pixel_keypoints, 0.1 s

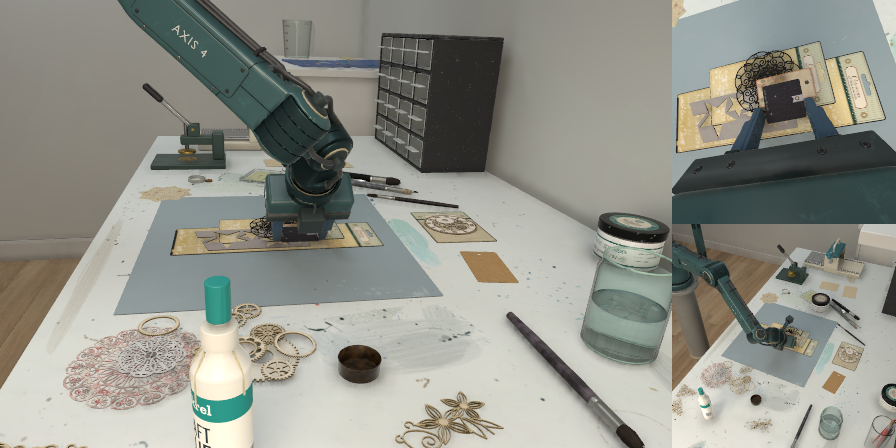R -53 10 750, -18 47 86, 98 -3 22, 57. Camera 296, 4 -93 -35

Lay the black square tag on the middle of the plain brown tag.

R474444500439510501487507500
